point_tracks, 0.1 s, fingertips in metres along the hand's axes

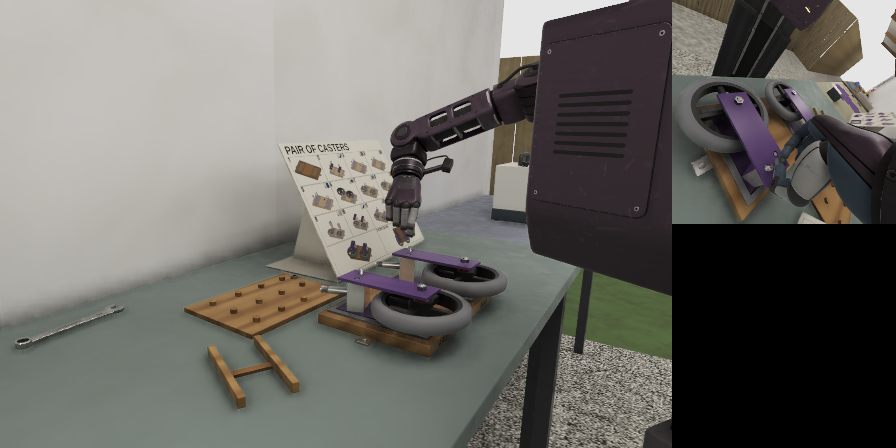R 140 25 880, -1 98 20, -22 20 -96, 4, tips 14 26 91, 15 47 92, 5 38 54, -9 36 48, -18 35 44. Base. Camera 307, 1 -98 -21
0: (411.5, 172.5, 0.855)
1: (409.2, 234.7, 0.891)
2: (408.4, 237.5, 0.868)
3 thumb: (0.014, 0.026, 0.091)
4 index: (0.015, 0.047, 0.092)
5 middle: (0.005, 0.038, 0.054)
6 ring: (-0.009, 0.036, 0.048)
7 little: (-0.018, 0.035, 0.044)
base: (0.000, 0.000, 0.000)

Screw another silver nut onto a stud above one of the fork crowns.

0: (410.9, 177.2, 0.856)
1: (408.7, 239.3, 0.890)
2: (408.0, 241.8, 0.871)
3 thumb: (0.015, 0.033, 0.088)
4 index: (0.016, 0.040, 0.088)
5 middle: (0.005, 0.038, 0.053)
6 ring: (-0.009, 0.035, 0.048)
7 little: (-0.018, 0.035, 0.043)
